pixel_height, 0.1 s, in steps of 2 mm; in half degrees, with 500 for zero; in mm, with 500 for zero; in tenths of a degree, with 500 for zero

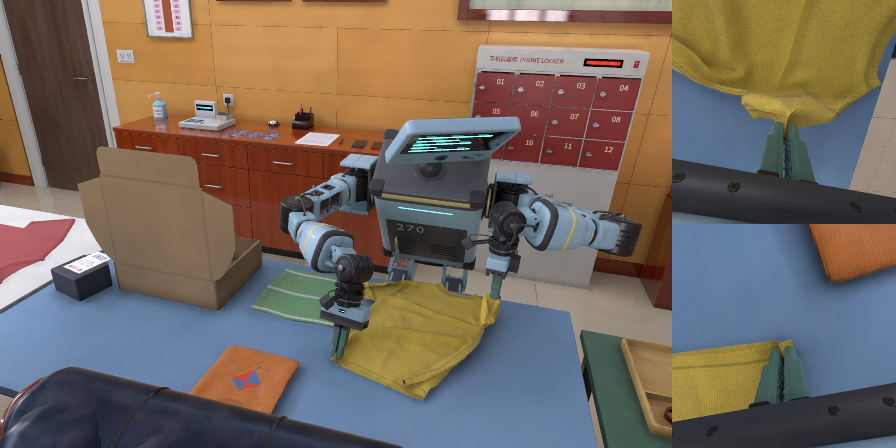R 13 756 925, -18 93 -33, -89 -1 46, 4. L 418 661 1045, 1 100 -1, 47 1 88, 4. Base. Camera 1536, 0 41 91, 100 -1 0

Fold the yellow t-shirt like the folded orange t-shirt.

R337351390500500500501 L485288440496500493501 B500500500
